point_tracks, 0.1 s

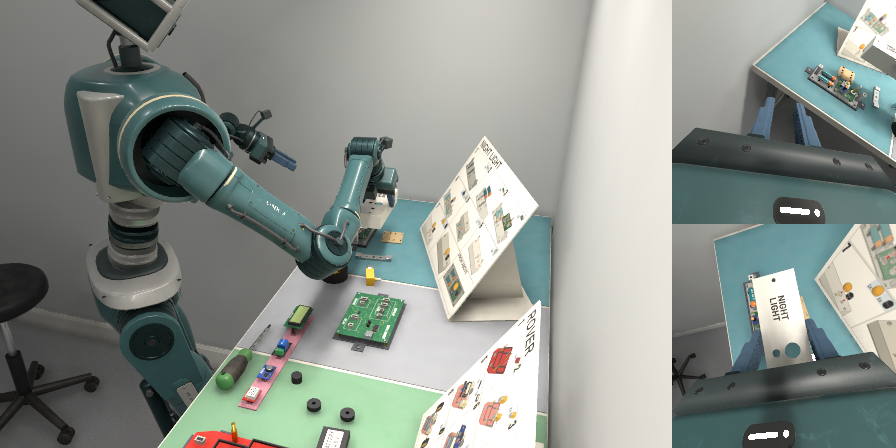R 105 -59 1453, 21 47 86, 94 13 -30, 57. L -127 -170 1673, 82 46 33, 12 42 -90, 27. Base. Camera 732, -1 -89 -45
0: (369.9, 172.6, 1.351)
1: (362.4, 197.3, 1.465)
2: (392.6, 201.0, 1.442)
10: (253.8, 141.8, 1.634)
11: (290.8, 166.0, 1.652)
12: (290.0, 160.5, 1.694)
base: (0.000, 0.000, 0.000)

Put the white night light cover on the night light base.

0: (367.4, 175.3, 1.383)
1: (362.2, 199.2, 1.496)
2: (388.0, 202.4, 1.476)
